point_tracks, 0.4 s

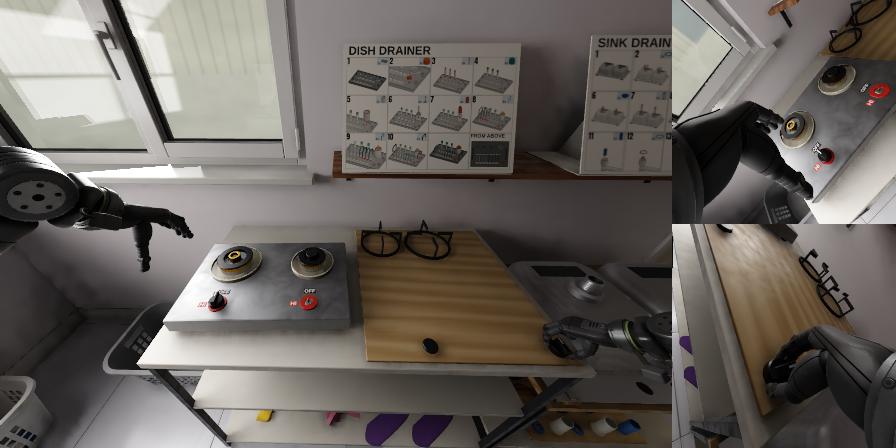R 560 309 559, -1 82 57, -60 -46 65, 31, tips 13 17 104, 20 61 105, 5 60 105, -8 34 52, -17 33 47. L -327 48 435, 0 83 56, -23 54 -81, 81, tips 13 10 103, 18 -89 104, 3 -90 105, -11 -90 102, -24 -88 86. Base. Camera 1370, 0 -83 -56
0: (591.1, 319.0, 0.490)
1: (572.5, 355.3, 0.542)
2: (546.9, 338.5, 0.576)
3: (0.013, 0.017, 0.104)
4: (0.020, 0.061, 0.105)
5: (0.005, 0.060, 0.105)
6: (-0.008, 0.034, 0.052)
7: (-0.017, 0.033, 0.047)
10: (136.2, 191.7, 0.368)
11: (143.0, 265.8, 0.395)
12: (186.8, 232.7, 0.476)
13: (0.013, 0.010, 0.103)
14: (0.018, -0.089, 0.104)
15: (0.003, -0.090, 0.105)
16: (-0.011, -0.090, 0.102)
17: (-0.024, -0.088, 0.086)
base: (0.000, 0.000, 0.000)

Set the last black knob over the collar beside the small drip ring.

0: (590.5, 316.0, 0.487)
1: (568.0, 350.3, 0.544)
2: (549.7, 338.4, 0.568)
3: (0.015, 0.036, 0.100)
4: (0.019, 0.051, 0.103)
5: (0.005, 0.051, 0.102)
6: (-0.008, 0.034, 0.049)
7: (-0.017, 0.033, 0.044)
10: (136.1, 191.7, 0.368)
11: (143.0, 265.8, 0.395)
12: (186.8, 232.7, 0.476)
